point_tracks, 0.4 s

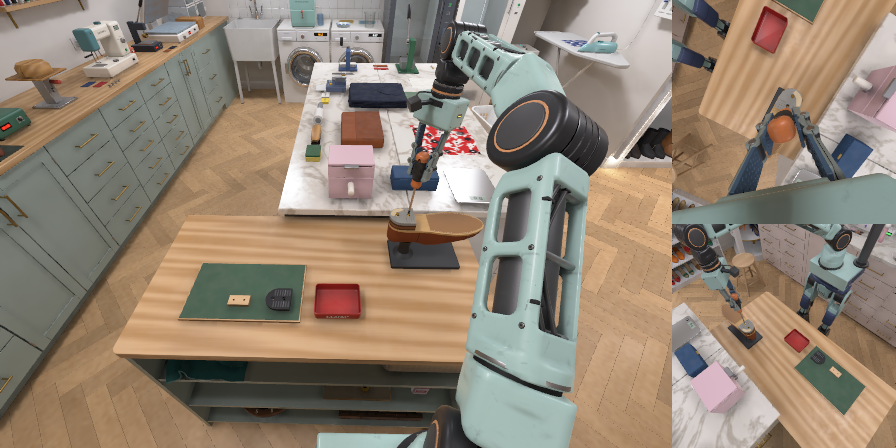R 214 -138 753, -12 78 62, -66 -53 53, 31. Base. Camera 765, 0 -72 -69
0: (434.7, 122.3, 0.679)
1: (427.5, 173.2, 0.739)
2: (411.2, 164.6, 0.766)
base: (0.000, 0.000, 0.000)

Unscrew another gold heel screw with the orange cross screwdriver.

0: (435.7, 119.6, 0.673)
1: (423.2, 168.5, 0.742)
2: (416.7, 165.1, 0.752)
